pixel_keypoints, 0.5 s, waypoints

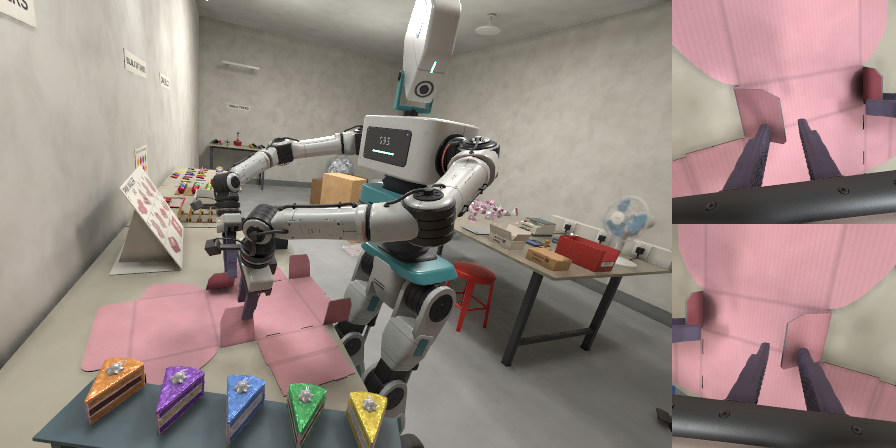R -301 141 871, 6 100 -4, -49 6 87, 40. L -216 196 727, -30 76 58, -39 -65 65, 39. Base. Camera 1236, 13 -95 -29

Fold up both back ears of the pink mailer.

R394520484399585477394583486 L413573533404604533409637530 B500500500
